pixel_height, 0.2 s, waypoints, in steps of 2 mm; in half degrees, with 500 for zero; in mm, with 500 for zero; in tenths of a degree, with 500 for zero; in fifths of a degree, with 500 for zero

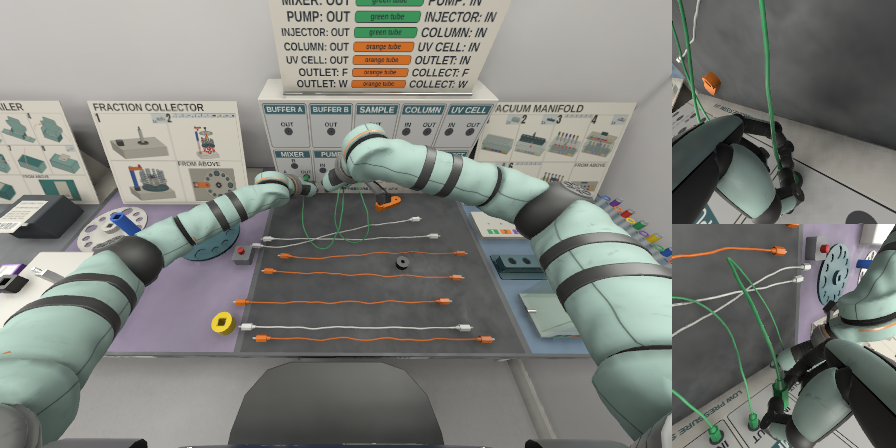R 20 374 431, 29 64 71, -91 41 1, 4, tips 16 27 91, 15 49 91, 6 38 52. L -96 470 551, -15 30 94, -89 -46 0, 0, tips 15 -31 86, 20 -42 89, 5 -38 53. Base. Head 0 46. Camera 1391, 0 78 62, 100 0 0

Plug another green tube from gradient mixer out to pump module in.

R343182508500499500496t500508496i501493497m500500500 L305178459500500500500t500500503i496498502m500500501 B499500500
